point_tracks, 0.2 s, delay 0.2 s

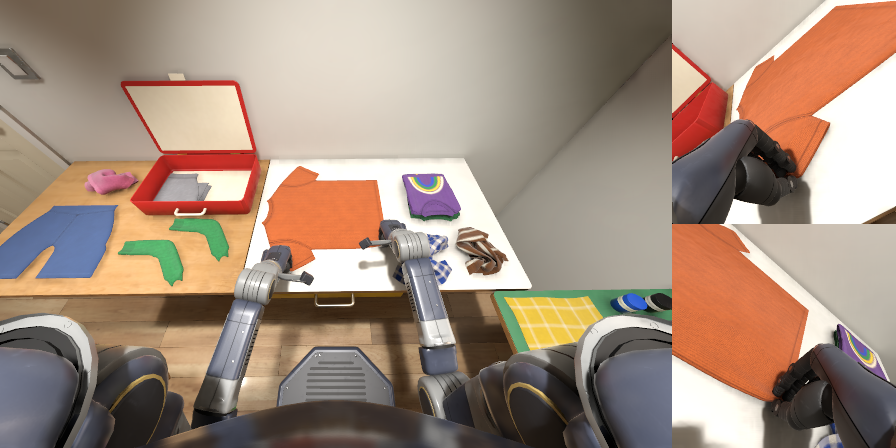R 159 60 760, 0 50 86, 0 -86 50, 1, tips 15 37 125, 21 53 125, 4 53 125, -13 56 122, -27 59 109. L -152 136 705, 0 50 86, 0 86 -50, 3, tips 15 -36 125, 21 -53 126, 4 -55 126, -12 -57 122, -27 -60 109. Base. Head 0 54. Camera 1430, 0 -58 -81
0: (389.4, 223.0, 0.656)
1: (382.2, 243.7, 0.754)
2: (381.6, 238.0, 0.765)
3: (0.015, 0.037, 0.125)
4: (0.021, 0.053, 0.125)
5: (0.004, 0.053, 0.125)
6: (-0.013, 0.056, 0.122)
7: (-0.027, 0.059, 0.109)
10: (278.3, 251.3, 0.601)
11: (286.4, 269.9, 0.699)
12: (287.2, 262.9, 0.711)
13: (0.015, -0.036, 0.125)
14: (0.021, -0.053, 0.126)
15: (0.004, -0.055, 0.126)
16: (-0.012, -0.057, 0.122)
17: (-0.027, -0.060, 0.109)
base: (0.000, 0.000, 0.000)
head: (0.001, 0.950)

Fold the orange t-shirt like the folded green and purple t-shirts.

0: (389.0, 221.3, 0.660)
1: (382.1, 242.7, 0.757)
2: (381.4, 237.5, 0.767)
3: (0.015, 0.048, 0.123)
4: (0.021, 0.045, 0.124)
5: (0.004, 0.047, 0.126)
6: (-0.013, 0.048, 0.122)
7: (-0.027, 0.050, 0.109)
10: (278.6, 249.4, 0.606)
11: (286.6, 268.5, 0.702)
12: (287.3, 262.5, 0.713)
13: (0.015, -0.045, 0.124)
14: (0.021, -0.046, 0.124)
15: (0.004, -0.048, 0.125)
16: (-0.012, -0.048, 0.122)
17: (-0.027, -0.053, 0.109)
head: (0.003, 0.950)
